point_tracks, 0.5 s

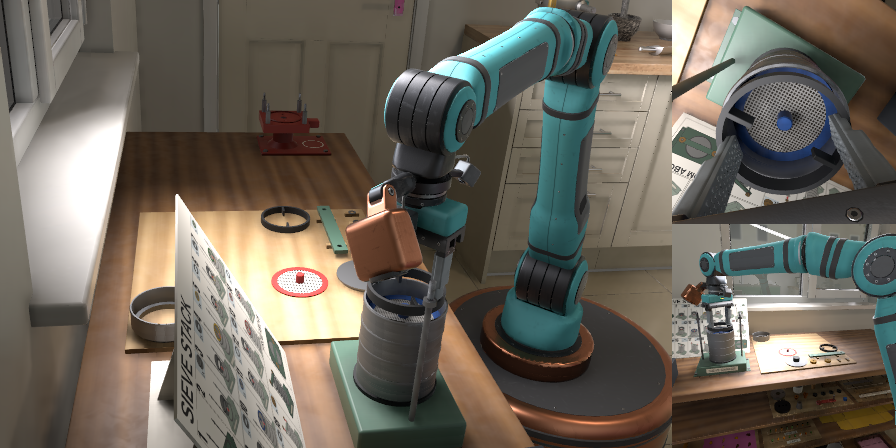R 89 75 891, -7 89 44, 80 32 -51, 71. Camera 647, 7 -89 -44
0: (417.7, 195.5, 0.837)
1: (375.9, 270.2, 0.914)
2: (437.5, 296.2, 0.867)

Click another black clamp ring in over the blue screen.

0: (416.3, 212.2, 0.847)
1: (371.4, 283.2, 0.926)
2: (439.9, 313.0, 0.874)
